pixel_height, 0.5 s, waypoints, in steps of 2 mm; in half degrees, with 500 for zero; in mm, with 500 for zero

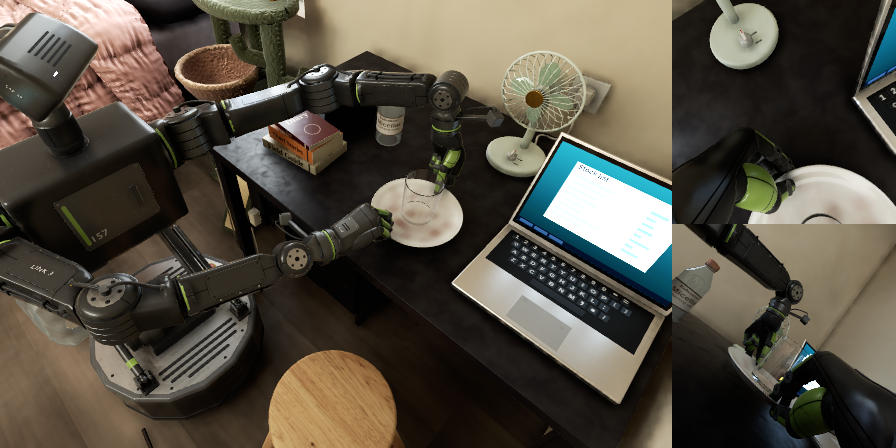R 100 657 552, 66 67 34, 57 -75 35, 0, tips 17 37 124, 26 50 125, 8 50 124, -10 41 57, -22 41 52. L 240 659 672, -28 79 -54, -58 -59 -56, 0, tips 14 -40 123, 24 -53 126, 1 -51 124, -10 -41 57, -22 -41 52. Camera 1431, 0 76 65, 100 0 0

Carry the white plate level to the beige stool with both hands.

R376235388497502499500t501532484i493486493m497491495r500502498l500502499 L436196386497503498501t505472485i495520490m504512493r499497498l500500500
